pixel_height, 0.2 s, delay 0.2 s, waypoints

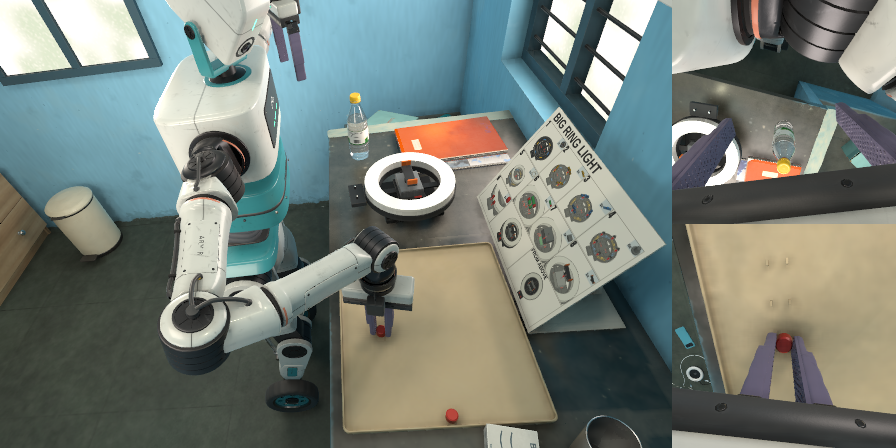R 7 764 430, 0 100 0, 98 0 -21, 20. L -169 447 1037, 0 100 0, -41 0 91, 128. Base. Camera 789, -8 71 70, 99 11 0

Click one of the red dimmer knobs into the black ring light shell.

R379319041500500500480 L291065342 B499500500
